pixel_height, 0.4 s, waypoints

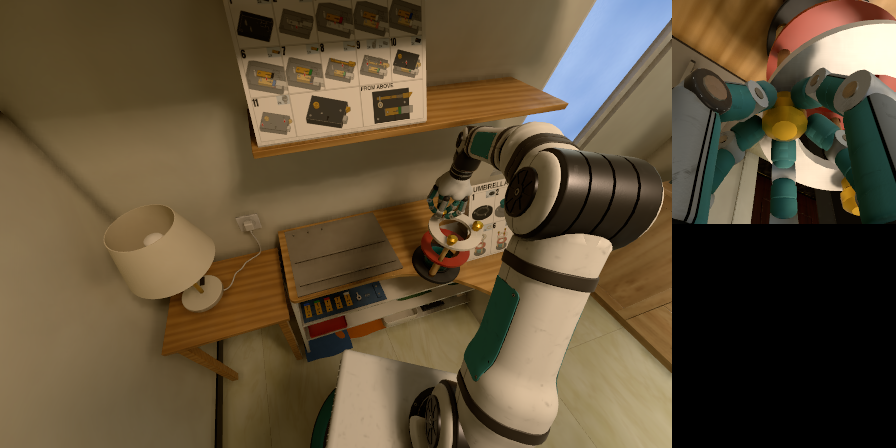R 354 579 562, 0 100 0, -1 0 -100, 27, tips 0 -21 147, 21 -7 147, 13 17 147, -13 17 148, -20 -6 147. Camera 817, 0 75 66, 100 0 0

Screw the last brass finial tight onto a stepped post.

R441210237500444500509t500493499i506498499m503505499r496505499l495498499
